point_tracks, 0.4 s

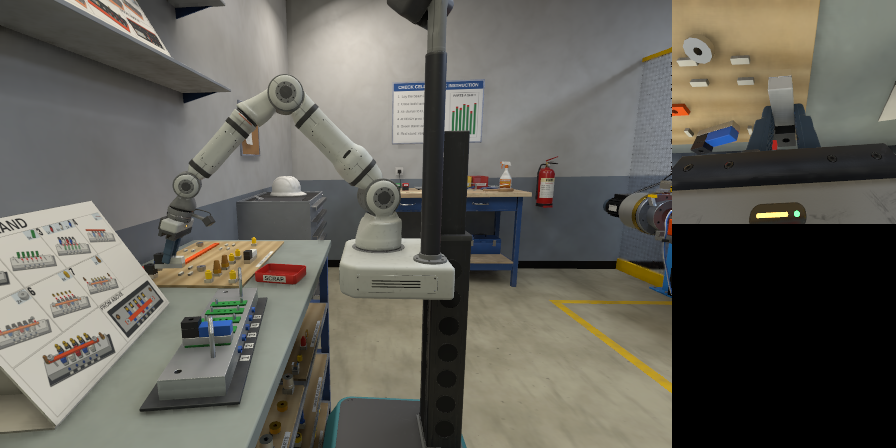R -486 98 1031, -31 94 17, -1 17 -98, 22. Base. Camera 347, -2 -98 -18
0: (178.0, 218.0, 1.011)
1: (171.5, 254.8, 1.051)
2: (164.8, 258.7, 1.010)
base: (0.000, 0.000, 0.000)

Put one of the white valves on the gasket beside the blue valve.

0: (178.8, 214.5, 0.995)
1: (171.3, 252.5, 1.029)
2: (166.5, 255.2, 1.000)
